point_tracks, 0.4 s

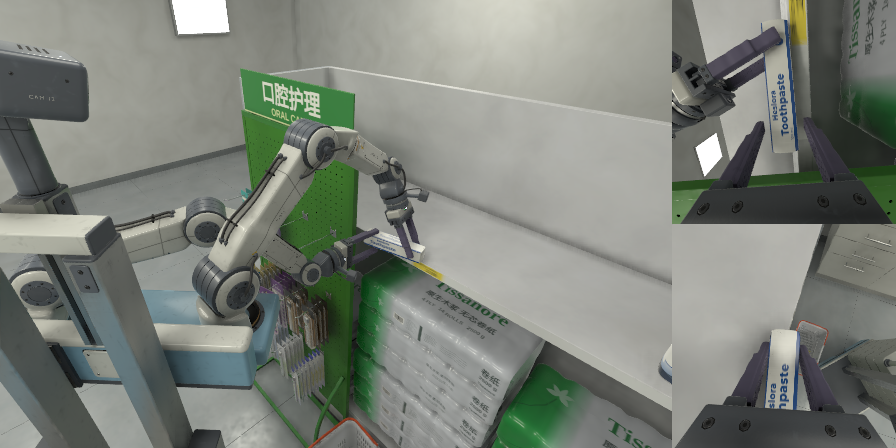R 223 74 1035, 36 90 26, -57 43 -70, 41. L 114 52 1084, 80 -31 52, -1 86 52, 57. Camera 627, 1 -85 -52
0: (399.2, 211.0, 1.004)
1: (416.7, 243.7, 1.056)
2: (407.8, 253.9, 1.014)
10: (341.5, 254.3, 1.022)
11: (372.1, 250.8, 1.104)
12: (373.7, 229.6, 1.064)

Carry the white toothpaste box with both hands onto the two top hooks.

0: (399.3, 210.8, 1.004)
1: (416.2, 244.1, 1.054)
2: (408.3, 253.2, 1.016)
10: (351.3, 254.5, 1.020)
11: (381.6, 251.2, 1.101)
12: (383.7, 230.0, 1.061)
